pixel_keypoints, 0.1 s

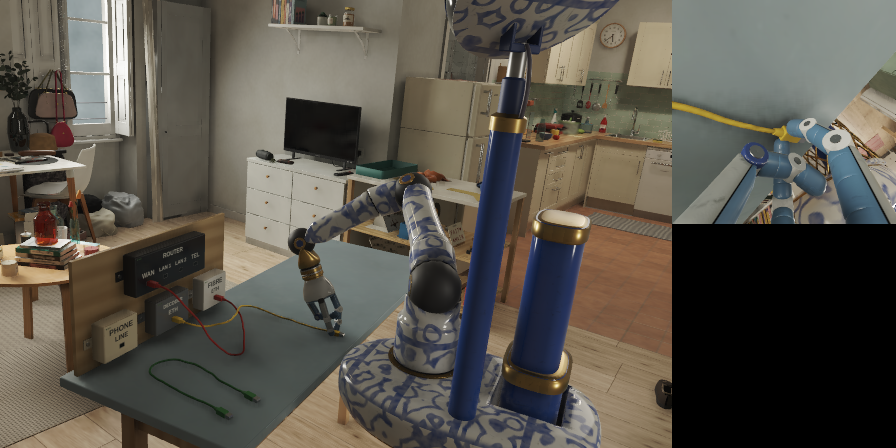R -13 285 1540, 31 95 8, 85 -24 -46, 20, tips 0 28 102, 12 5 148, -12 5 148. Base. Camera 710, 8 -96 -27

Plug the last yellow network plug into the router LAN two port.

R480589499490651496498650501t500500500i484497492m517497492 B500500500
